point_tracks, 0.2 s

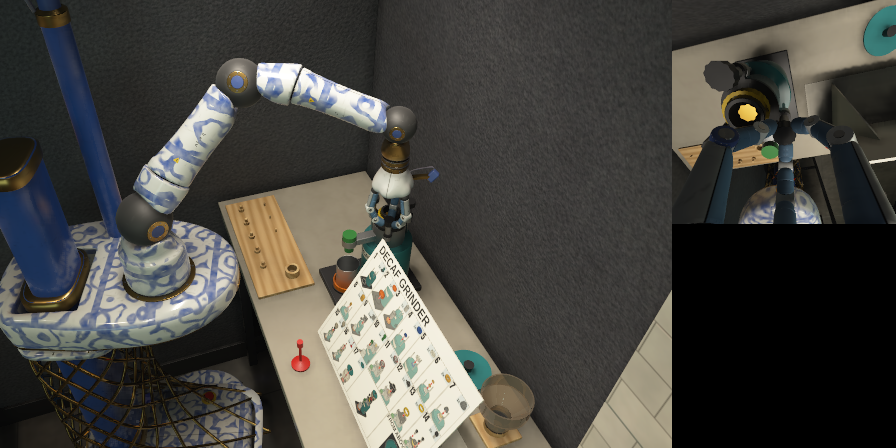R 122 -12 1365, -2 75 66, -36 61 -70, 20, tips 0 -17 146, 16 8 146, -15 11 146. Base. Camera 1957, 2 -74 -67
0: (392.5, 176.1, 1.286)
1: (390.9, 212.7, 1.379)
2: (385.7, 223.3, 1.351)
3: (0.000, -0.017, 0.146)
4: (0.016, 0.008, 0.146)
5: (-0.015, 0.011, 0.146)
base: (0.000, 0.000, 0.000)

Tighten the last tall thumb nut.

0: (393.0, 175.2, 1.285)
1: (391.4, 214.2, 1.373)
2: (386.3, 220.3, 1.356)
3: (0.000, 0.008, 0.131)
4: (-0.016, -0.008, 0.122)
5: (0.016, -0.011, 0.121)
